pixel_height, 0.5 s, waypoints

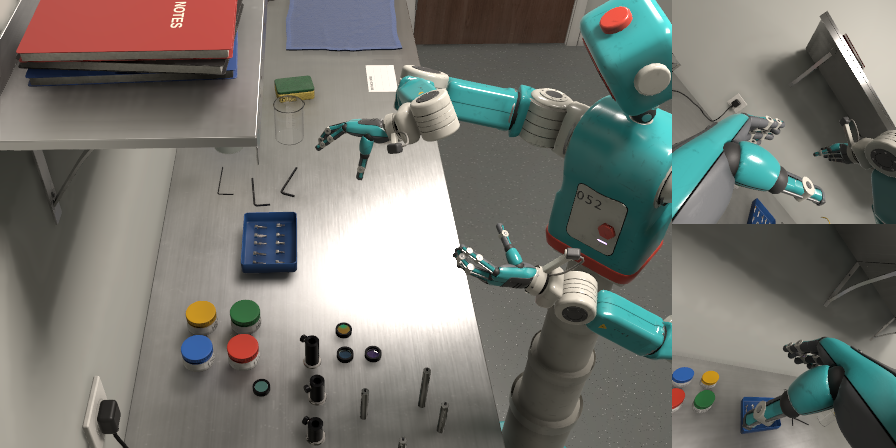R 15 738 917, -49 86 -17, -79 -35 50, 63, tips 10 -8 81, 14 69 82, 3 70 83, -8 70 80, -19 69 68. L 219 773 782, -55 -41 73, 80 0 60, 63, tips 10 8 81, 14 -69 82, 3 -70 83, -8 -70 80, -19 -69 68. Camera 1114, 1 69 72, 100 -1 0

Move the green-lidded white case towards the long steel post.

R338220248 L469296214
